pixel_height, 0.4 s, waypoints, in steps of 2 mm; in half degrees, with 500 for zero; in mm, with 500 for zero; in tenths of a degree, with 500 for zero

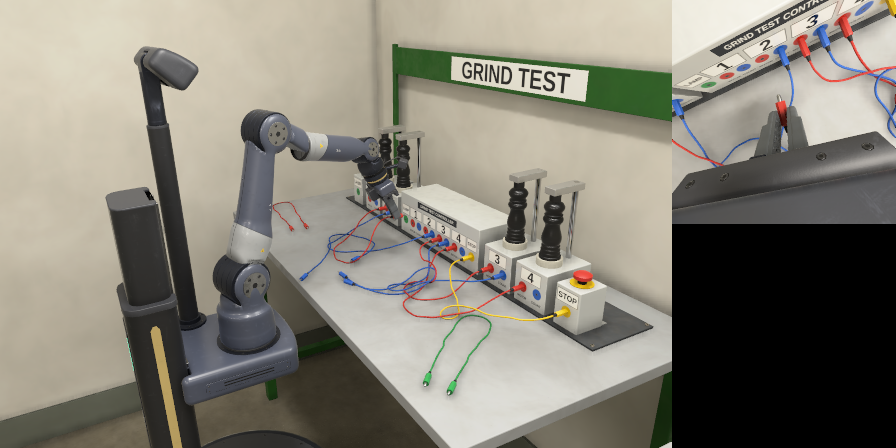R 146 599 1579, 39 91 12, 30 0 -95, 11. Base. Camera 1581, -2 37 93, 100 5 0

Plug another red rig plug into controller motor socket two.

R408229458501486500489 B500500500
